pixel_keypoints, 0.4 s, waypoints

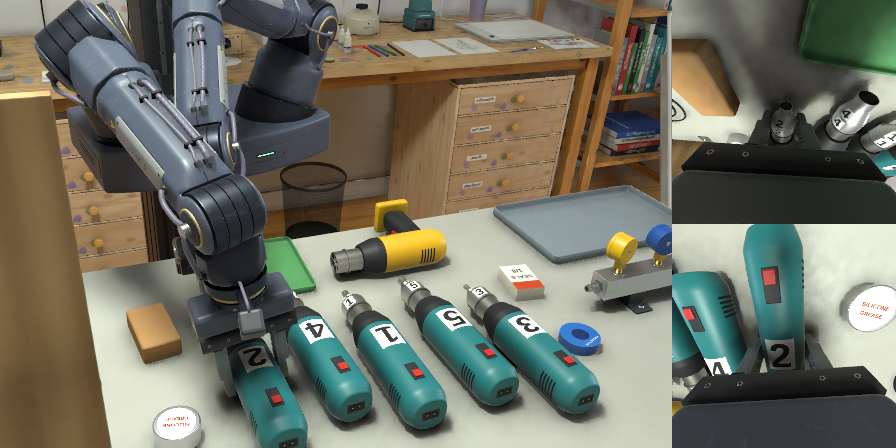R -96 180 805, 9 85 52, -92 27 -29, 55. L -137 128 885, 16 99 4, 92 -16 36, 35. Camera 574, 4 -88 -48

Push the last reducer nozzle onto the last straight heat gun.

R403602507442706505395732510 L379503511409632504380641511
